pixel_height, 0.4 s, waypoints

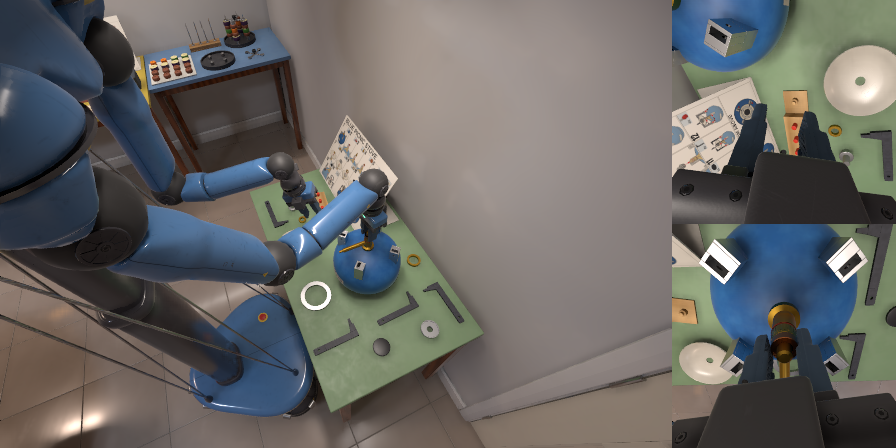R 70 796 549, -1 100 0, 54 1 -84, 26. L -111 797 640, 29 96 3, -95 29 8, 33. Base. Camera 1046, -3 80 59, 100 4 0

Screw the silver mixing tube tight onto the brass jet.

R368232251500500500511 L311211248499499500500 B500500500
